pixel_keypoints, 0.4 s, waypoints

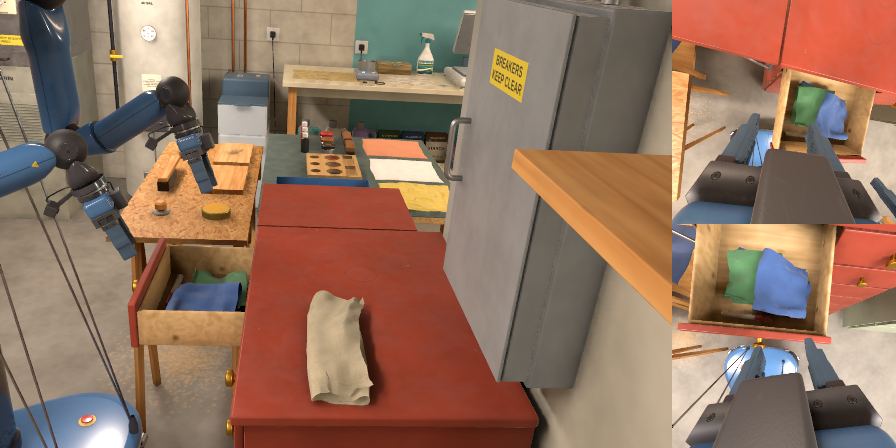R -421 45 1228, 37 83 42, 32 31 -89, 57. L -302 -93 1437, 31 92 23, 6 22 -97, 67. Base. Camera 1530, 6 -91 -40

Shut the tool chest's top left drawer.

R256462534291524528285545532 L348358515367431514373422518 B500500500
